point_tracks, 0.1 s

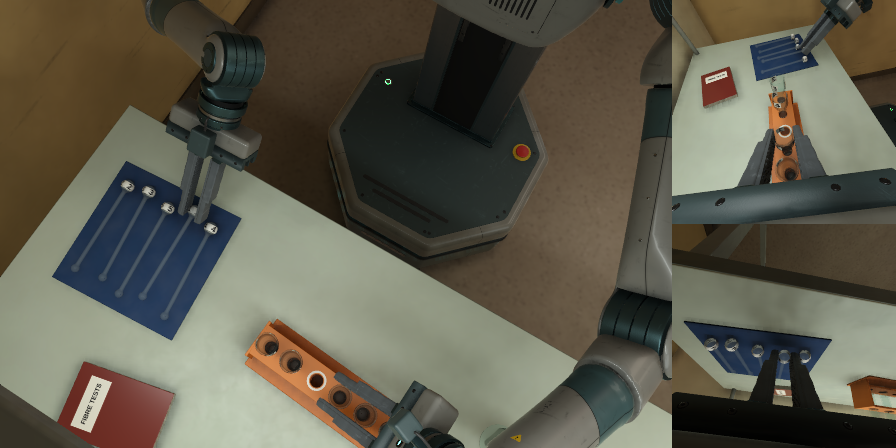R -224 -22 995, -33 78 54, 88 47 -13, 19. L 1 226 835, -57 -18 80, 57 -79 23, 29. Camera 983, 0 -27 -96
0: (209.9, 144.9, 0.931)
1: (182.3, 203.3, 0.998)
2: (203.2, 214.6, 0.992)
10: (394.2, 434.6, 0.739)
11: (346.4, 377.8, 0.841)
12: (325.1, 409.4, 0.830)

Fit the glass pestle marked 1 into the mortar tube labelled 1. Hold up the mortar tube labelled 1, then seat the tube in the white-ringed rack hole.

0: (204.6, 139.2, 0.893)
1: (183.7, 202.2, 0.963)
2: (194.4, 208.5, 0.959)
10: (397.0, 435.5, 0.710)
11: (344.8, 380.0, 0.811)
12: (327.2, 406.2, 0.802)
